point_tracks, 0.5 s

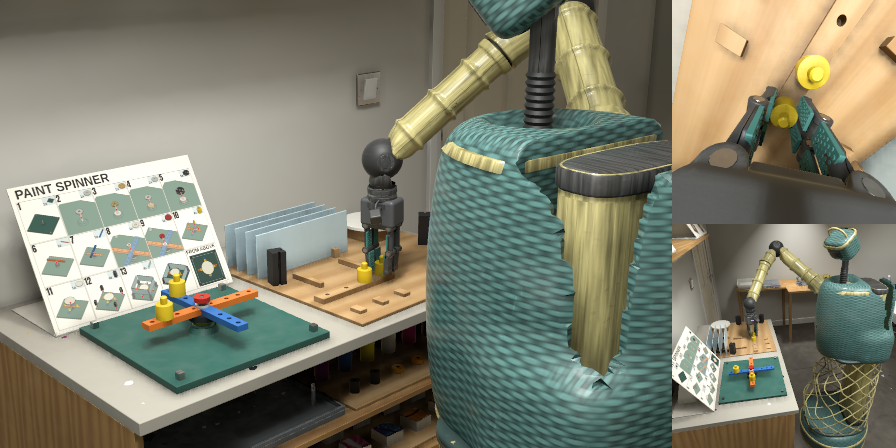R 100 85 2057, 1 96 28, -86 -14 49, 29. Base. Camera 731, -1 -96 -29
0: (381.2, 208.7, 2.024)
1: (391.0, 263.7, 2.045)
2: (371.1, 260.2, 2.069)
base: (0.000, 0.000, 0.000)

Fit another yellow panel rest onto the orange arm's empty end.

0: (374.3, 185.6, 1.996)
1: (382.3, 241.2, 2.020)
2: (366.2, 238.5, 2.039)
